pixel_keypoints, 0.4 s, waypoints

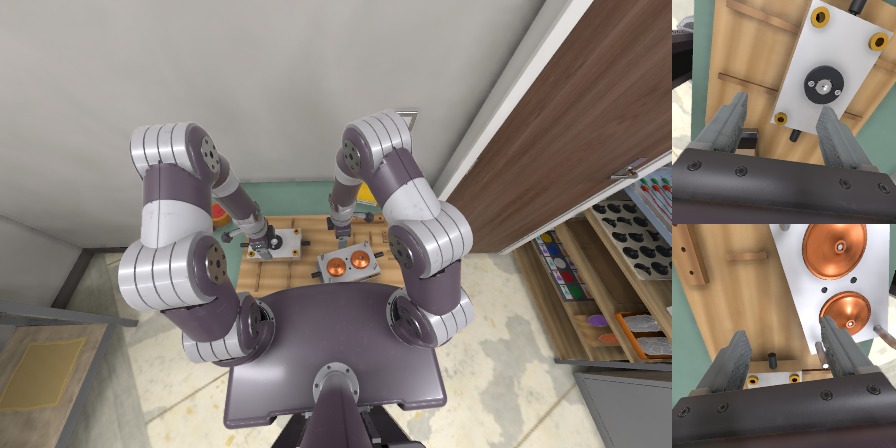R 16 41 814, -1 49 87, 16 86 -48, 75. L -242 77 789, -1 48 88, -17 -86 48, 75. Base. Camera 912, 0 -49 -87

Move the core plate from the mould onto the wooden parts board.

R537499484528504490538544482 L455529464459529473464573464
